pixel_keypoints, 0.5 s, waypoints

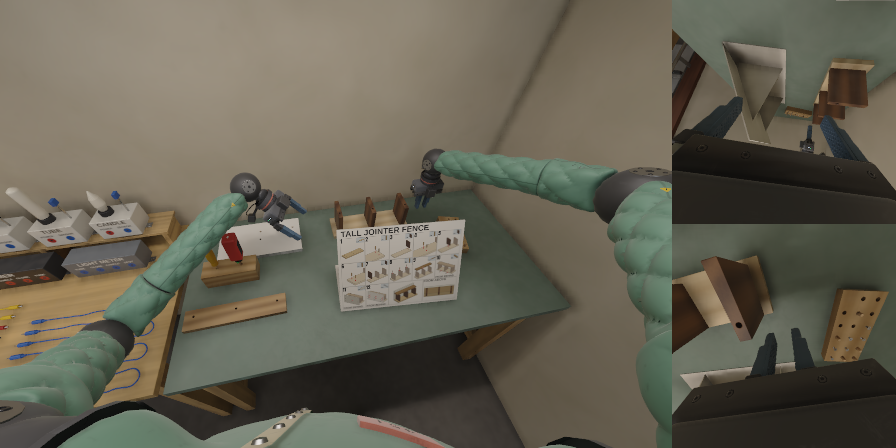R 350 -80 1041, 0 67 74, 98 -14 13, 22. L -122 -2 853, 70 51 50, 6 -74 67, 110. Base. Camera 859, 0 -67 -74

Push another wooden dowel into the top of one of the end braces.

R624467492608501493618499493 L435468499 B500500500
